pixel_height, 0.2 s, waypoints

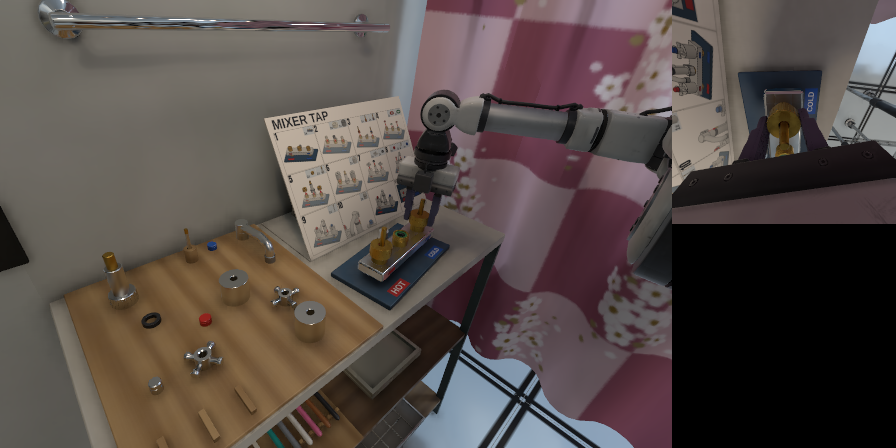R 199 368 635, 0 100 -1, 89 -1 -46, 41. Base. Camera 451, 3 53 85, 100 -5 0

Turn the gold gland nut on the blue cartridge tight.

R419216083500555499490
